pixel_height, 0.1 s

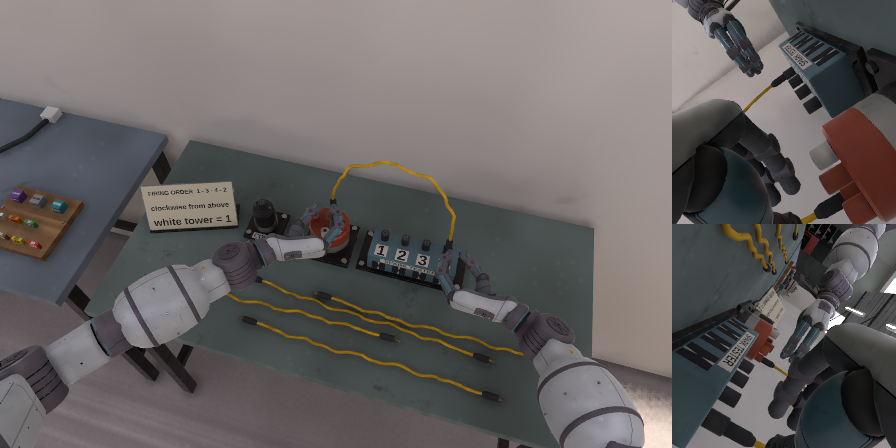R 261 1009 583, -14 1 99, -99 0 -14, 16, tips 22 40 154, 34 76 154, 9 76 155. L -44 987 705, 39 0 92, -92 -1 39, 17, tips 21 -39 153, 34 -76 155, 9 -76 154. Camera 1149, -1 83 56, 100 2 0

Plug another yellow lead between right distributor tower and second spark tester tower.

R457264143497494493503t500498500i500502501m500502500 L320215162502511508503t500502500i500498500m500498500
